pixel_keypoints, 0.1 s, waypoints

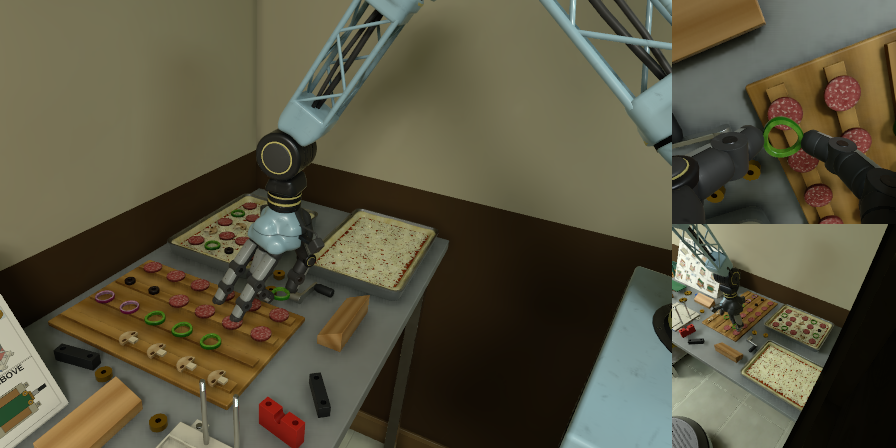R -109 124 943, -10 89 45, -75 23 -62, 30, tips 0 -29 176, 30 113 167, 0 24 178, -30 113 167. Camera 1515, 8 -88 -46

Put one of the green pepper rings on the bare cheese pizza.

R461493549465567541450575552t500502499i500501499m500497499r500501499
